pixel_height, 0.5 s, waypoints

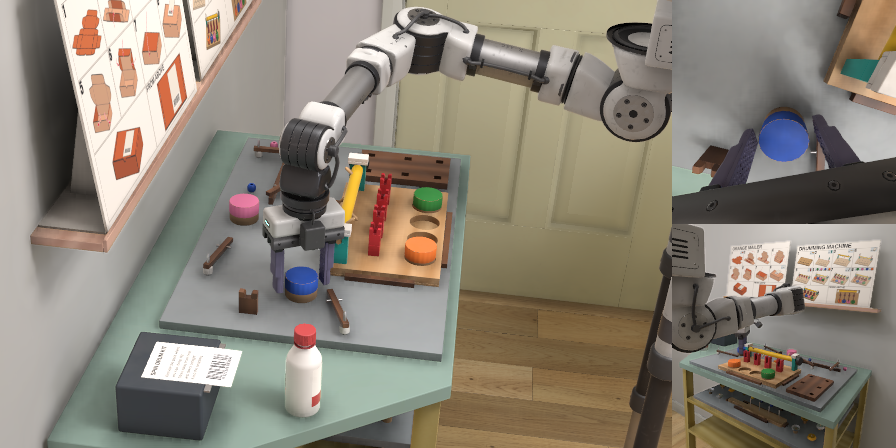R -12 911 1407, -1 100 0, 92 1 38, 63. Base. Camera 953, 2 50 87, 100 -4 0

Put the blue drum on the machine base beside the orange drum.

R300279040500500500494
